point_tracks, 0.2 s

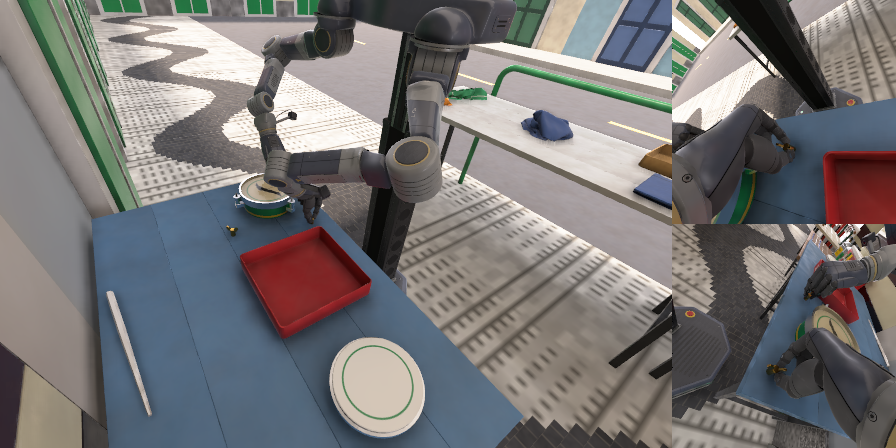R -194 -172 1063, -7 77 63, 49 58 -65, 0, tips 14 37 123, 19 55 125, 7 45 63, -10 43 56, -22 42 51. L -71 -20 888, -7 76 64, -49 54 -69, 0, tips 16 -36 124, 16 -58 125, 7 -45 63, -10 -42 56, -22 -42 50. Base. Camera 577, 7 -77 -64
0: (277.9, 141.9, 0.987)
1: (278.6, 172.7, 1.069)
2: (280.7, 175.4, 1.056)
3: (0.014, 0.037, 0.123)
4: (0.019, 0.055, 0.125)
5: (0.007, 0.045, 0.063)
6: (-0.010, 0.043, 0.056)
7: (-0.022, 0.042, 0.051)
10: (311.6, 181.3, 0.811)
11: (309.0, 218.0, 0.881)
12: (312.8, 214.4, 0.895)
13: (0.016, -0.036, 0.124)
14: (0.016, -0.058, 0.125)
15: (0.007, -0.045, 0.063)
16: (-0.010, -0.042, 0.056)
17: (-0.022, -0.042, 0.050)
base: (0.000, 0.000, 0.000)

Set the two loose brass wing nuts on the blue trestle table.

0: (278.0, 141.7, 0.987)
1: (278.4, 172.1, 1.071)
2: (281.1, 175.7, 1.054)
3: (0.014, 0.030, 0.123)
4: (0.017, 0.062, 0.125)
5: (0.007, 0.044, 0.068)
6: (-0.010, 0.042, 0.058)
7: (-0.022, 0.041, 0.052)
10: (311.9, 181.6, 0.812)
11: (309.1, 218.3, 0.882)
12: (312.8, 214.8, 0.896)
13: (0.016, -0.035, 0.124)
14: (0.016, -0.059, 0.125)
16: (-0.010, -0.041, 0.056)
17: (-0.021, -0.042, 0.050)
